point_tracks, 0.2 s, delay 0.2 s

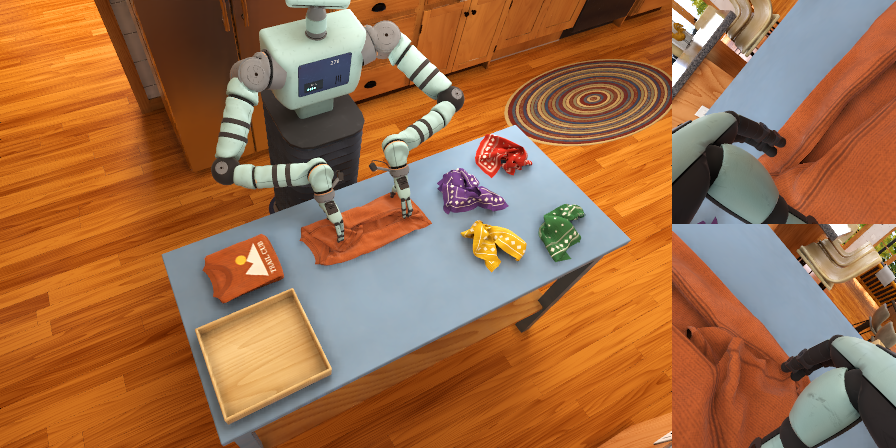R -4 12 1457, -3 56 83, 44 75 -49, 79, tips 13 -6 104, 18 85 106, 4 86 106. L 214 -64 1525, -3 57 82, -42 -75 50, 80, tips 13 7 104, 18 -86 105, 4 -86 105. Base. Camera 2098, 3 -57 -82
0: (334.8, 205.0, 1.358)
1: (327.2, 215.5, 1.481)
2: (340.5, 238.5, 1.432)
3: (0.013, -0.006, 0.104)
4: (0.018, 0.085, 0.106)
5: (0.004, 0.086, 0.106)
10: (403.3, 181.7, 1.426)
11: (390.7, 193.7, 1.550)
12: (405.2, 215.2, 1.500)
13: (0.013, 0.007, 0.104)
14: (0.018, -0.086, 0.105)
15: (0.004, -0.086, 0.105)
base: (0.000, 0.000, 0.000)

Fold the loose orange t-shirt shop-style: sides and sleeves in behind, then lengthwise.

0: (338.3, 200.7, 1.359)
1: (330.4, 215.0, 1.475)
2: (342.9, 230.5, 1.443)
3: (0.013, 0.008, 0.105)
4: (0.018, 0.073, 0.105)
5: (0.004, 0.071, 0.105)
10: (407.7, 182.1, 1.419)
11: (398.1, 197.5, 1.535)
12: (405.8, 213.1, 1.498)
13: (0.013, -0.008, 0.104)
14: (0.018, -0.070, 0.105)
15: (0.004, -0.071, 0.105)
